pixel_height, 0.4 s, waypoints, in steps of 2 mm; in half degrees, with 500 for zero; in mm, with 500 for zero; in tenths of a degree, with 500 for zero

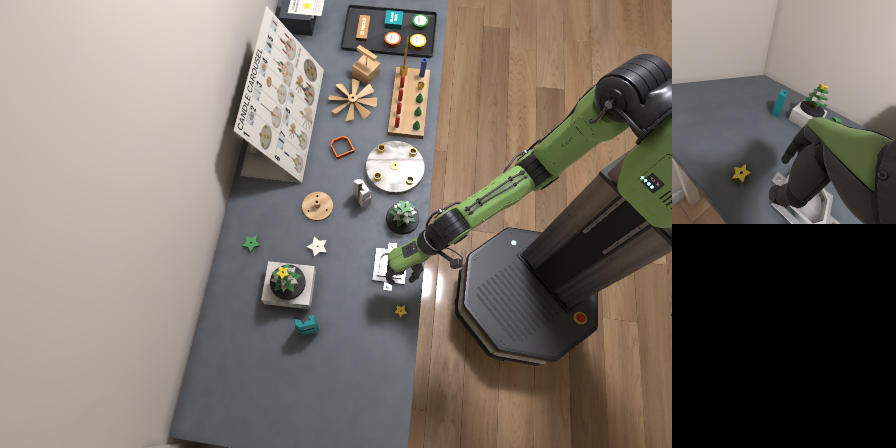R 121 1281 350, -1 96 -26, -99 -4 -12, 22, tips 15 21 125, 15 73 126, 6 43 74, -10 41 66. Base. Camera 2164, -4 93 37, 100 4 0

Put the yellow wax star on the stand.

R400307426508478497501t500500500i500500500m500500499r500500499 B500500500
